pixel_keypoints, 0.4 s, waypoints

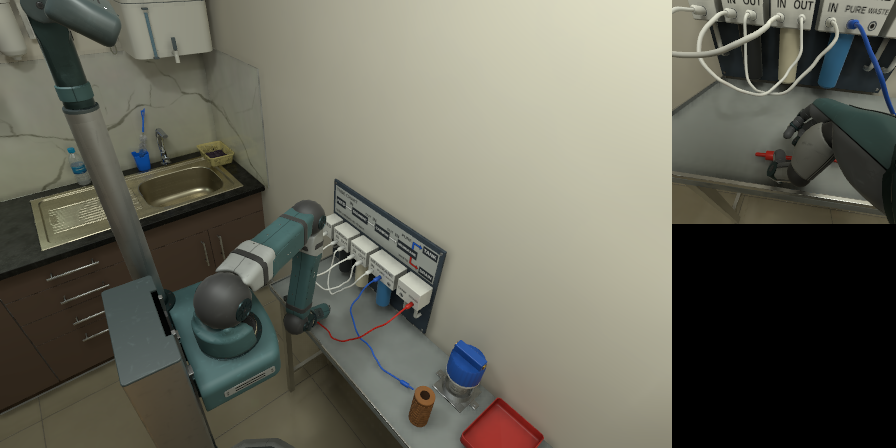R -82 333 1401, -27 33 91, 91 -23 35, 12, tips 17 28 107, 17 66 108, 6 44 74. Base. Camera 1933, 3 -81 -59

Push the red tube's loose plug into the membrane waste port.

R485627503472636501482630504t500500500i499500500m500500500 B500500500
